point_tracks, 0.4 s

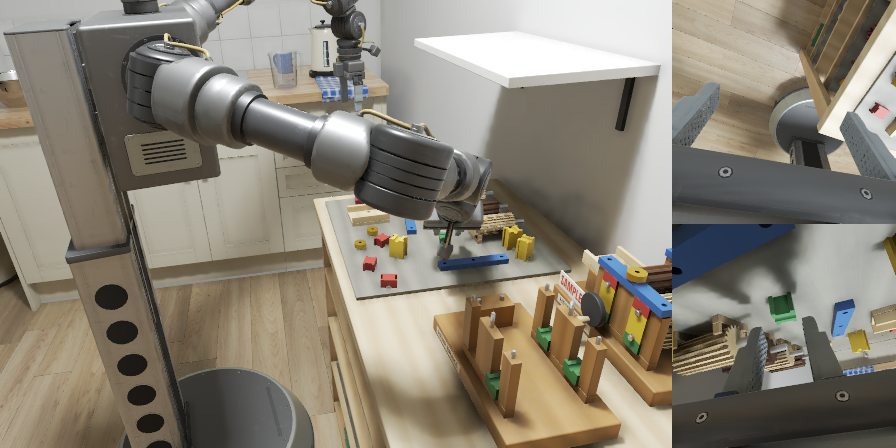R 238 12 1073, 11 31 95, -99 -1 12, 34. L 44 -347 1437, 5 89 46, 31 43 -85, 110. Base. Camera 575, -5 -89 -46
0: (452.6, 210.3, 0.959)
1: (459.2, 228.9, 1.070)
2: (433.7, 228.7, 1.076)
10: (348.8, 58.0, 1.382)
11: (358.1, 106.7, 1.382)
12: (342.9, 96.8, 1.493)
base: (0.000, 0.000, 0.000)

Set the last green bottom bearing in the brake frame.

0: (452.2, 210.7, 0.964)
1: (458.9, 229.2, 1.074)
2: (433.5, 228.9, 1.081)
10: (348.8, 57.7, 1.382)
11: (358.1, 106.4, 1.382)
12: (343.0, 96.5, 1.492)
